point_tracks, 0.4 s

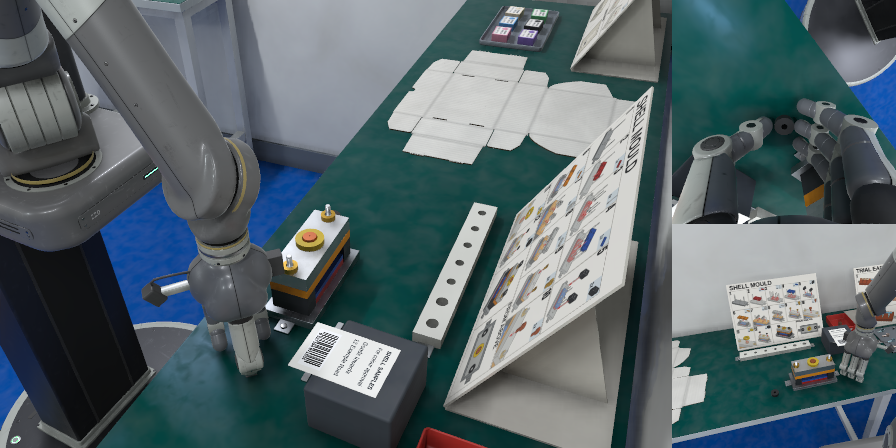R -122 164 850, 4 77 64, -30 -60 74, 29, tips 0 -28 176, 30 25 178, 0 24 178, -30 25 178. Camera 670, -5 -79 -61
0: (230.8, 282.1, 0.773)
1: (247.1, 359.5, 0.832)
2: (239.9, 332.1, 0.868)
3: (0.000, -0.028, 0.176)
4: (0.030, 0.025, 0.178)
5: (0.000, 0.024, 0.178)
6: (-0.030, 0.025, 0.178)

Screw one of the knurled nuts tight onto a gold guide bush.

0: (231.0, 283.8, 0.775)
1: (245.4, 353.9, 0.843)
2: (241.5, 339.1, 0.862)
3: (0.000, -0.002, 0.166)
4: (0.030, 0.011, 0.174)
5: (0.000, 0.010, 0.174)
6: (-0.030, 0.010, 0.174)
